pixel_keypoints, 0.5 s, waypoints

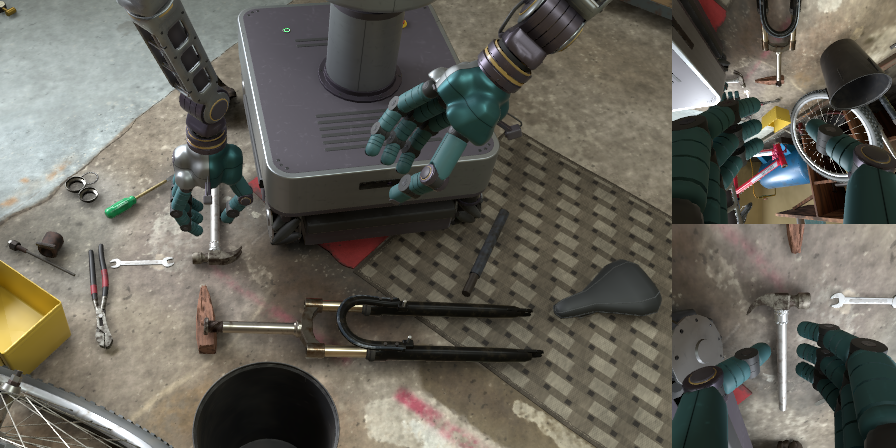R -291 -23 1715, -9 64 76, -99 3 -14, 40, tips 0 -36 232, 37 32 235, 0 33 234, -37 32 235. L 107 -92 1268, -62 61 50, 10 69 -72, 70, tips 0 50 232, 37 -48 235, 0 -48 235, -37 -47 234. Camera 1402, 7 -64 -76

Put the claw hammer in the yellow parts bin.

R375455524389505522367506523t500500500i500500500m500500500r500500500 L608349500564446498556394501t500500500i500500500m500500500r500500500
